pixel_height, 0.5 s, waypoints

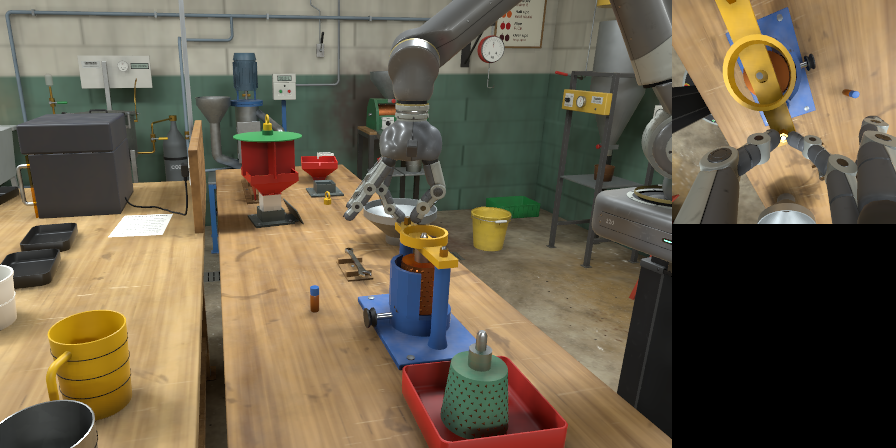R 137 285 968, 0 100 0, -99 0 16, 7, tips 0 -17 175, 30 108 171, 0 14 177, -30 112 168. Camera 486, 0 30 95, 100 0 0

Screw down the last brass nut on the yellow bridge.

R407211201500618500493t500511496i500501499m500484493r500493504
